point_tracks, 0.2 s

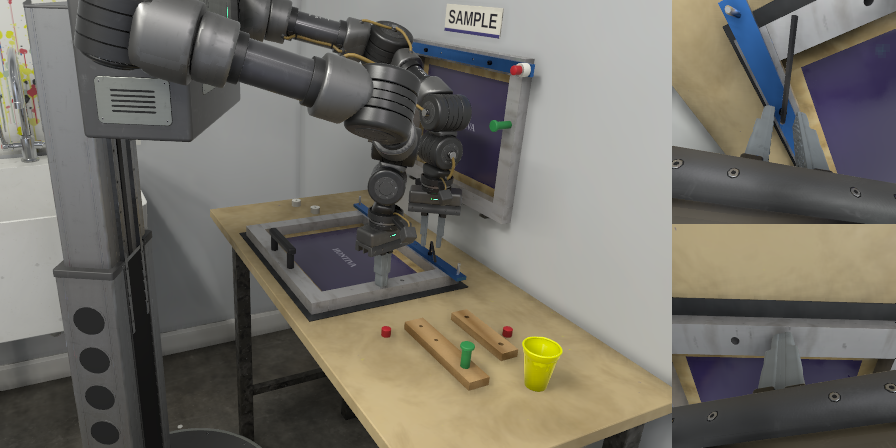R 93 114 1234, -3 93 37, -77 22 -60, 0. L 212 37 1345, -3 93 38, -98 -9 15, 22. Base. Camera 602, 3 -93 -37
0: (383.9, 224.1, 1.189)
1: (384.0, 277.3, 1.240)
2: (376.9, 280.0, 1.228)
10: (434.9, 188.6, 1.300)
11: (420.8, 238.9, 1.348)
12: (439.6, 240.6, 1.342)
base: (0.000, 0.000, 0.000)

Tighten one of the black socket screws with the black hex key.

0: (383.5, 229.6, 1.195)
1: (383.5, 282.3, 1.246)
2: (376.5, 285.0, 1.234)
10: (436.0, 189.7, 1.297)
11: (421.8, 240.1, 1.345)
12: (440.7, 241.8, 1.339)
